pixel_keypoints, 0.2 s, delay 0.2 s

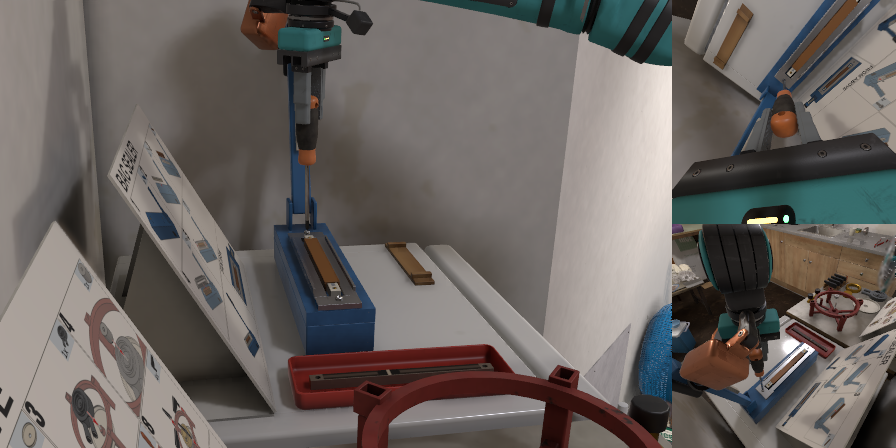R -39 -160 1057, -3 94 34, -42 29 -86, 31. Camera 429, 2 -95 -31

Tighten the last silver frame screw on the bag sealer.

R473205499464329494478337504
